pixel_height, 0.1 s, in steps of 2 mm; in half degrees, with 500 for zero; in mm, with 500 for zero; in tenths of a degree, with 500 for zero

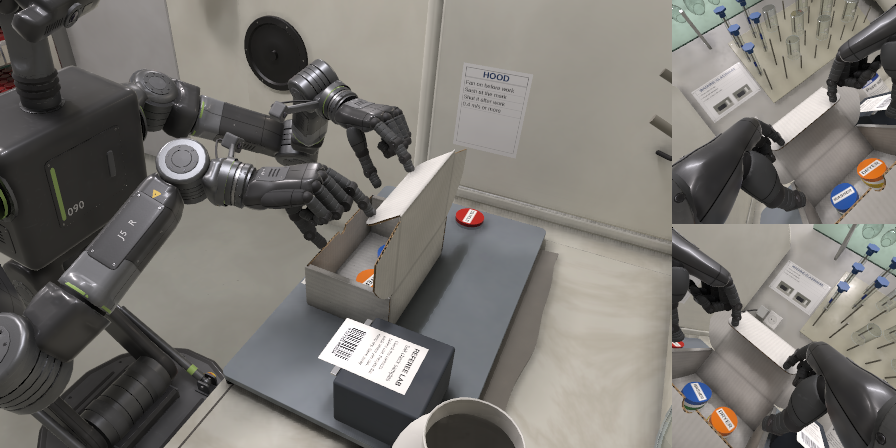R 8 455 618, 67 74 -11, 73 -67 -11, 52, tips 15 -1 124, 16 89 126, 6 44 74, -10 40 66, -21 39 60. L 86 455 757, 44 74 -51, -48 67 56, 51, tips 15 1 124, 15 -88 126, 6 -43 75, -10 -40 66, -21 -39 59. Base. Camera 1542, 0 59 81, 100 1 0

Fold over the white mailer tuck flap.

R327218554500500496501t500500500i499501500m500500500r500501499l500500500 L392150554497500497502t500500500i500495500m500500500r500500500l500499499 B500500500
